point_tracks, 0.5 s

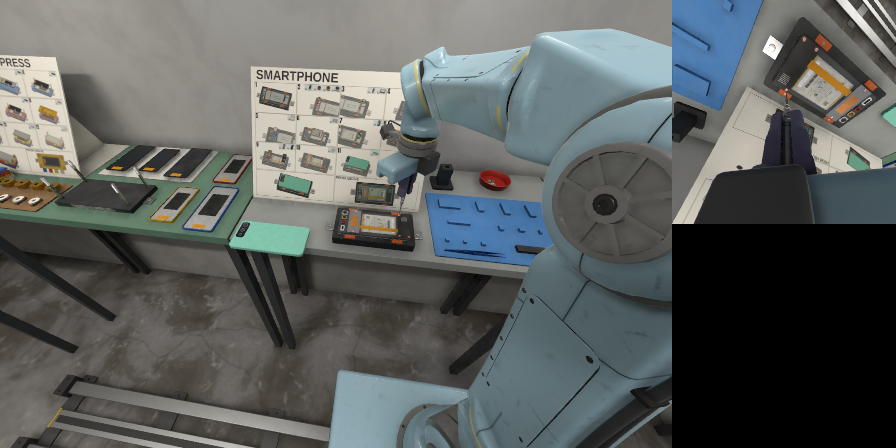R 146 -74 520, 1 70 71, -79 44 -42, 7. Base. Head 8 46. Camera 426, 0 -70 -72
0: (418.2, 131.9, 0.434)
1: (409.7, 185.1, 0.525)
2: (400.9, 190.1, 0.514)
base: (0.000, 0.000, 0.000)
head: (0.141, 0.802)

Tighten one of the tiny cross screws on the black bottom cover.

0: (415.2, 133.1, 0.437)
1: (401.9, 185.1, 0.530)
2: (404.4, 191.1, 0.516)
